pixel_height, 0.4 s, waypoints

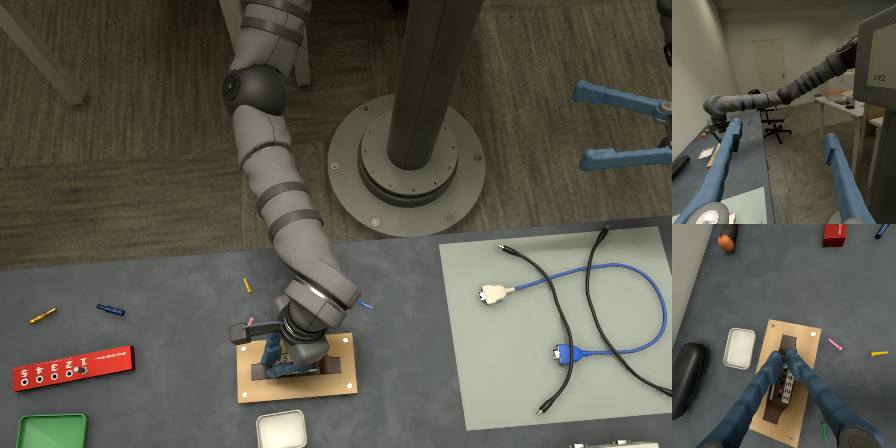R -111 942 82, -35 90 -28, -45 10 89, 5. L 343 707 390, -99 7 15, 17 29 94, 124. Camera 1001, -1 95 32, 100 1 0

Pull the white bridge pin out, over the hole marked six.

R274363054500499501495 L585123295
